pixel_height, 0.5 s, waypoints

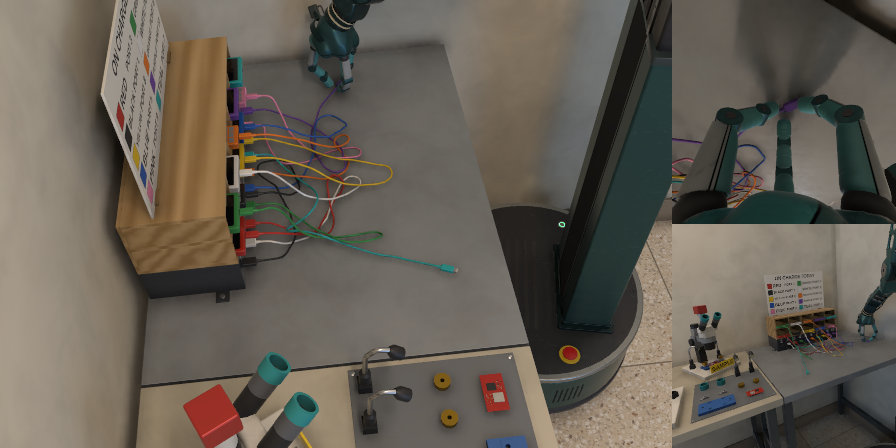R -61 1037 1209, -1 100 1, 100 1 -5, 23, tips 0 -16 153, 24 14 152, -14 8 152. Base. Camera 1058, -5 78 62, 100 6 0

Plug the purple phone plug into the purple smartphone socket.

R336082016500500501501i500500500m500500500 B500500500
